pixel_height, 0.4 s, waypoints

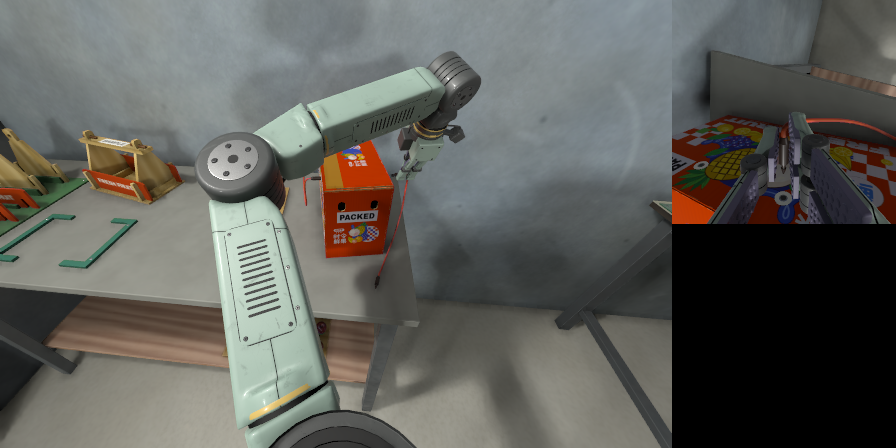R 176 318 575, -4 90 44, 9 44 -89, 8. Camera 496, 0 65 76, 100 0 0

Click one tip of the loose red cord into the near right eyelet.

R396171178500499500492
